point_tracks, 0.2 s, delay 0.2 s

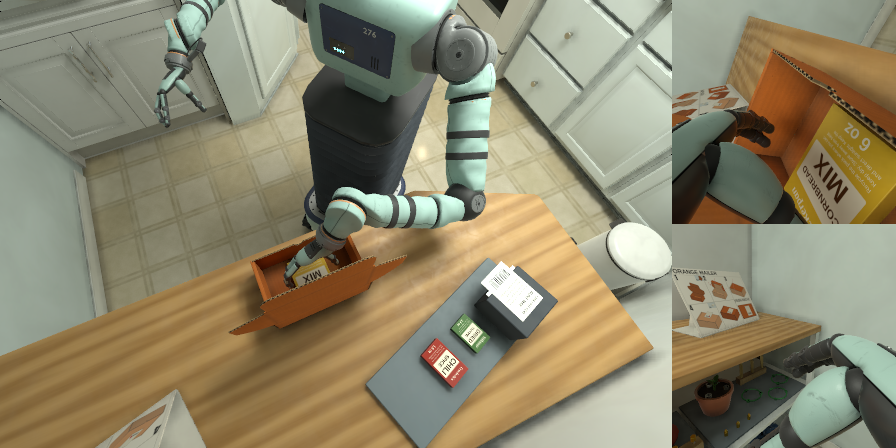R -386 -278 843, 37 85 37, -72 51 -48, 81, tips 13 -10 103, 18 89 104, 3 90 105. L -54 114 769, 9 66 75, 92 -35 20, 81, tips 12 20 98, 17 -103 96, 3 -97 101. Base. Camera 1662, 0 -39 -92
0: (157.7, 66.1, 0.799)
1: (202.1, 107.6, 0.867)
2: (165.4, 121.6, 0.819)
3: (0.013, -0.010, 0.103)
4: (0.018, 0.089, 0.104)
5: (0.003, 0.090, 0.105)
10: (303.6, 239.9, 0.679)
11: (331.8, 263.7, 0.779)
12: (291.7, 280.1, 0.759)
13: (0.012, 0.020, 0.098)
14: (0.017, -0.103, 0.096)
15: (0.003, -0.097, 0.101)
base: (0.000, 0.000, 0.000)

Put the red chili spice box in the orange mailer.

0: (157.8, 66.0, 0.799)
1: (202.1, 107.5, 0.867)
2: (165.4, 121.5, 0.819)
10: (337.1, 221.6, 0.649)
11: (360.5, 255.4, 0.741)
12: (316.4, 263.7, 0.729)
13: (0.011, 0.018, 0.099)
14: (0.017, -0.098, 0.100)
15: (0.003, -0.098, 0.100)
